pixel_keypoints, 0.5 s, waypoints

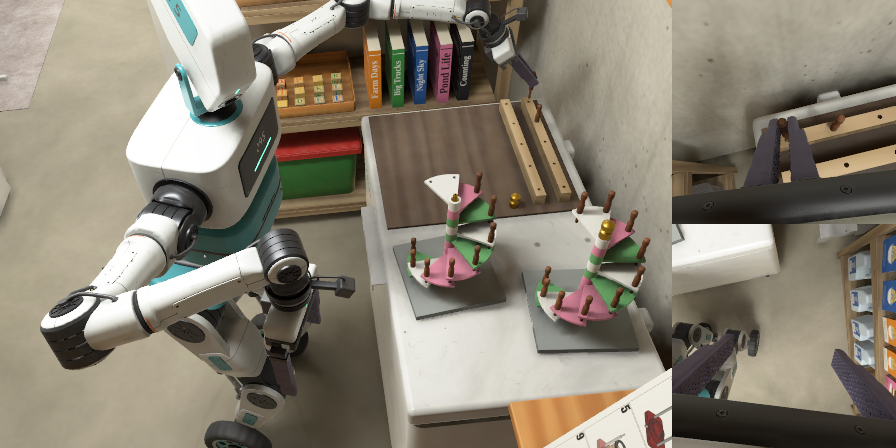R -57 213 1136, 6 65 76, -26 74 -62, 128. L 511 -377 1780, 67 50 55, -3 76 -65, 11. Base. Camera 1248, -6 -65 -76

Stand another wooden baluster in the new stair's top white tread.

R457629500 L646250412673310409674301407 B500500500
